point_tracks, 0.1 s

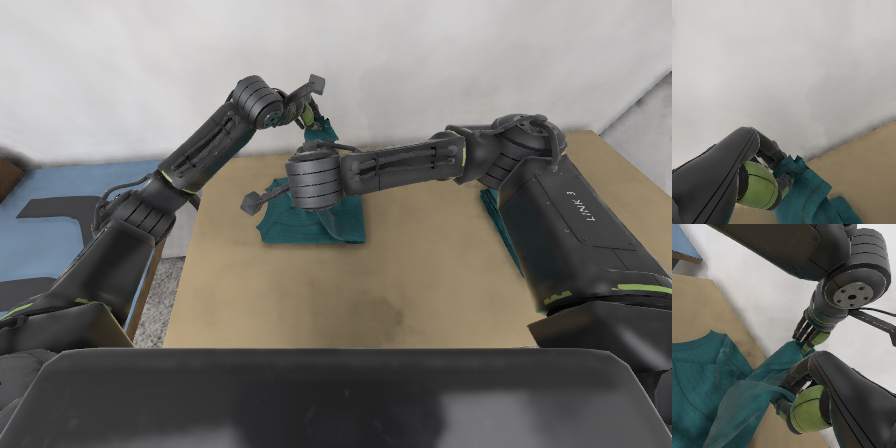R -35 -96 497, 19 24 95, -32 -90 30, 2, tips 16 44 121, 20 62 125, 3 60 125, -13 55 121, -28 58 109. L -47 -253 585, 40 28 87, 5 94 -33, 0, tips 17 -45 121, 20 -62 126, 4 -60 125, -13 -56 121, -27 -57 110. Base. Head 0 57. Camera 598, 0 -54 -84
0: (300.6, 149.9, 0.383)
1: (320.5, 183.9, 0.494)
2: (317.6, 175.6, 0.501)
3: (0.016, 0.044, 0.121)
4: (0.020, 0.062, 0.125)
5: (0.003, 0.060, 0.125)
6: (-0.013, 0.055, 0.121)
7: (-0.028, 0.058, 0.109)
10: (290.7, 89.2, 0.481)
11: (317.2, 129.2, 0.582)
12: (317.0, 123.0, 0.589)
13: (0.017, -0.045, 0.121)
14: (0.020, -0.062, 0.126)
15: (0.004, -0.060, 0.125)
16: (-0.013, -0.056, 0.121)
17: (-0.027, -0.057, 0.110)
base: (0.000, 0.000, 0.000)
head: (0.001, 1.001)

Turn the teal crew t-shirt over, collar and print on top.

0: (301.5, 157.1, 0.398)
1: (320.5, 188.7, 0.509)
2: (317.9, 181.2, 0.515)
3: (0.018, 0.063, 0.112)
4: (0.020, 0.045, 0.119)
5: (0.004, 0.055, 0.122)
7: (-0.028, 0.059, 0.109)
10: (292.0, 97.7, 0.498)
11: (317.9, 135.5, 0.598)
12: (317.7, 129.6, 0.605)
13: (0.018, -0.062, 0.113)
14: (0.020, -0.046, 0.120)
15: (0.004, -0.054, 0.122)
16: (-0.013, -0.056, 0.122)
17: (-0.027, -0.058, 0.110)
head: (-0.001, 1.001)
